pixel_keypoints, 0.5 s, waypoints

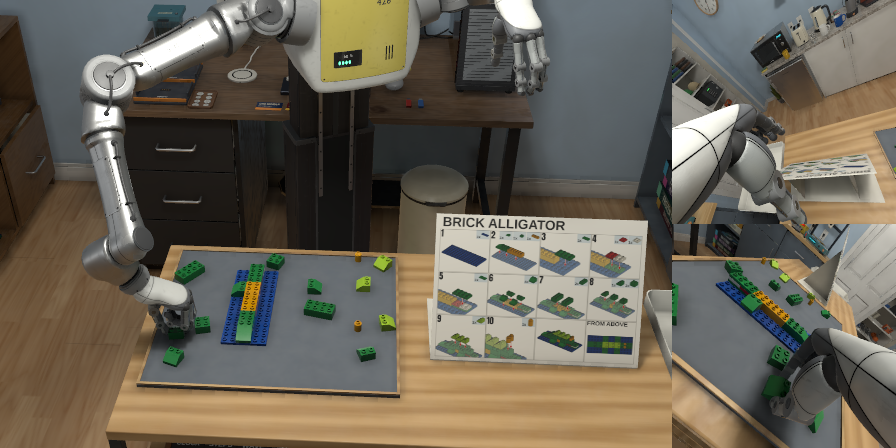R -335 217 1734, 0 81 58, 100 -4 6, 14, tips 15 29 134, 17 71 135, 7 47 76, -11 44 68. L 321 -279 1538, -1 81 59, -36 -55 76, 104, tips 9 10 133, 25 -112 135, 6 -113 135, -11 -113 131. Base. Camera 1222, 1 -81 -58

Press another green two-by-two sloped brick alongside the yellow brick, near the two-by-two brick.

R350560499351629497361624500t503528490i505474490m500500494r500501495 L679183500 B500500500
